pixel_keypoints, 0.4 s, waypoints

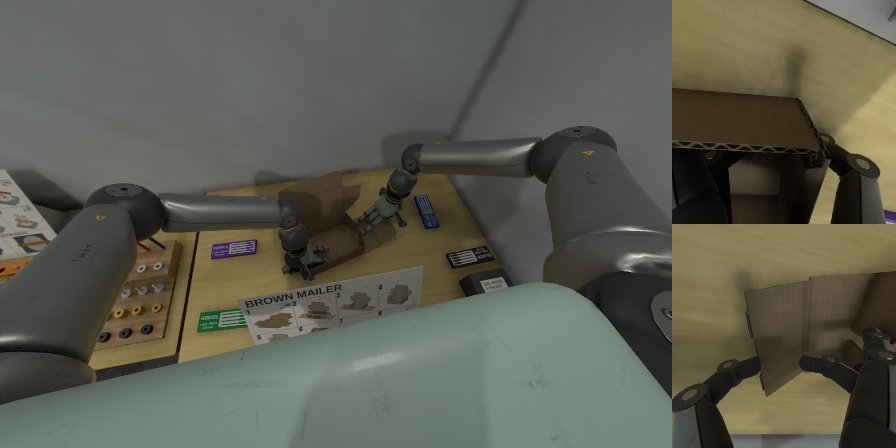R 168 -14 846, -11 48 87, -89 34 -30, 39, tips 0 -34 129, 23 89 139, 0 23 129, -23 89 140. L -118 156 793, -2 54 84, -90 36 -24, 12, tips 0 19 129, 23 -103 129, 0 -11 127, -23 -103 129. Base. Head -12 58. Camera 1537, 0 -53 -85

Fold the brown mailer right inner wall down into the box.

R551467492547489492538496499t500506499i500506496m500501500r500506496 L464543507461568502472561507t500499500i500501500m500493504r500500500 B500500500
